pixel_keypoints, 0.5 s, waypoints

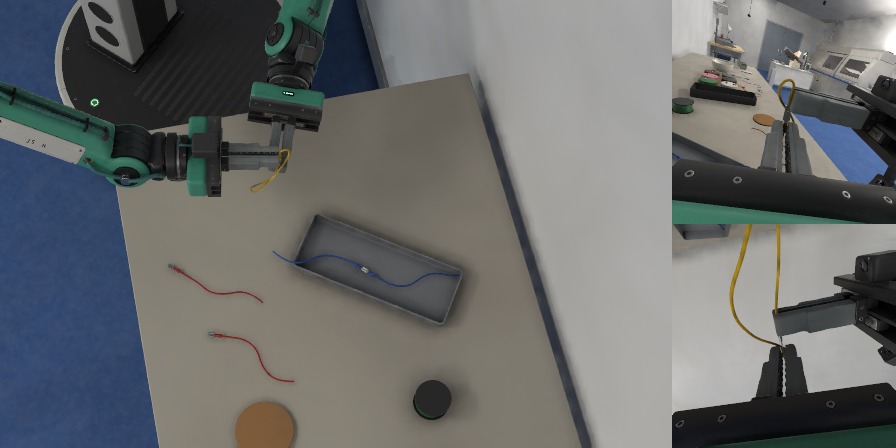R -96 -99 1650, 100 0 5, -2 -92 40, 4. L -87 -92 1687, -10 91 -39, -98 -15 -9, 4. Camera 1703, 4 -37 -93

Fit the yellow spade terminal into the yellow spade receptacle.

R353394495435405497435387496 L450304499435405499448408499
